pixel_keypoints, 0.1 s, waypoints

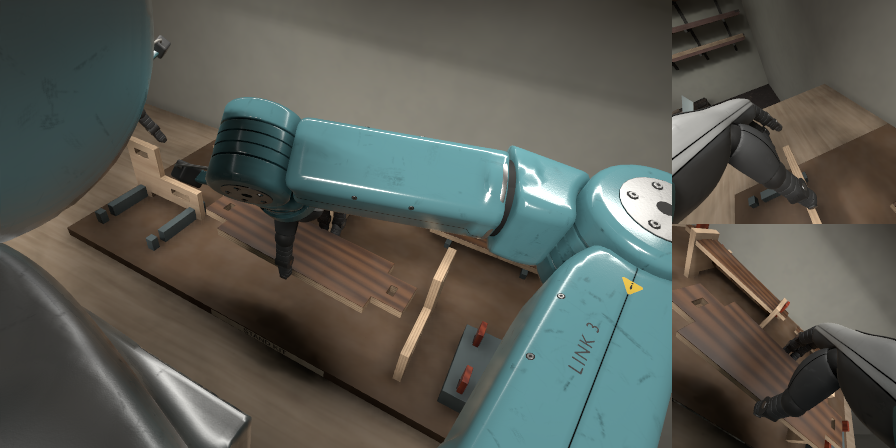R -36 31 533, -7 76 65, 50 -54 68, 78, tips 18 3 125, 21 97 125, 4 96 125. L -348 -171 729, 15 42 90, 87 37 -32, 67, tips 15 9 124, 15 -102 125, 7 -44 74. Camera 547, 8 -75 -65

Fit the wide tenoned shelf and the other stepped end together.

R464434520443578527479520508t501525498i500487501m500487501 L254276498321364497282340499t500500500i500500500m500500500
